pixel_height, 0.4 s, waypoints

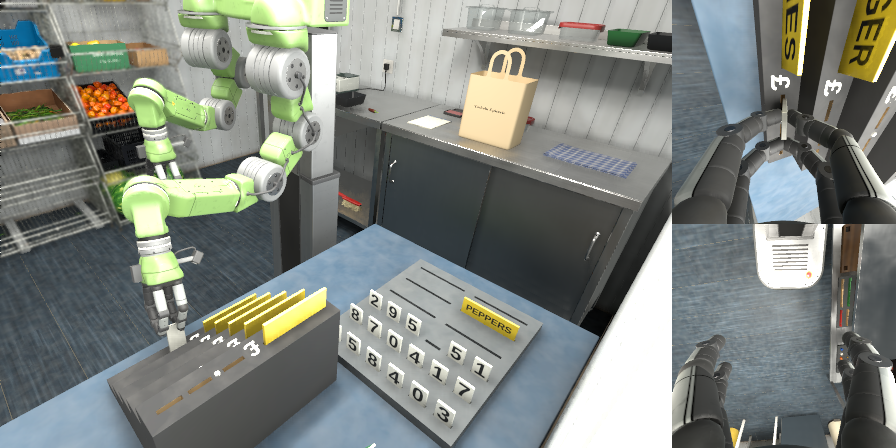R -464 516 1014, 0 100 0, 63 0 -78, 126, tips 18 -74 147, 18 74 147, -18 74 147, -18 -74 147. L -309 593 565, 15 91 -40, 65 -39 -65, 0, tips 18 8 146, 18 -8 146, -18 -5 145, -18 5 145. Base. Camera 678, 2 52 85, 100 -4 0

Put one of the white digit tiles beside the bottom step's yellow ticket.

R166187162500500500500 L171326081511498506501t500483490i500525485m500522487r500478487 B500500500
